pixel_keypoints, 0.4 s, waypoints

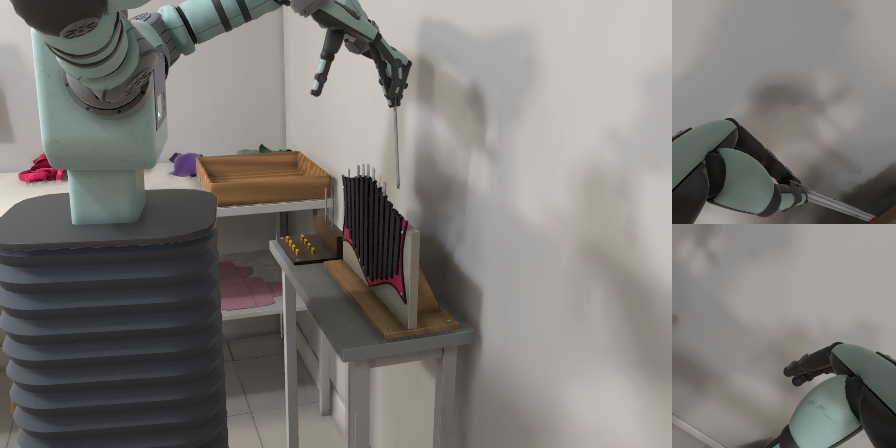R 24 -178 914, 0 96 30, 99 -4 14, 81, tips 13 -10 103, 18 89 104, 3 90 105. L 107 -225 1264, 7 92 39, -92 21 -33, 0, tips 13 -33 105, 14 -44 106, 5 -37 56. Base. Camera 581, 0 -96 -29

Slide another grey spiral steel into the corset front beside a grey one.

R518155501480297501554296501t500500500 L555229504553330503562328503t501493498i500502499m500500500 B500500500
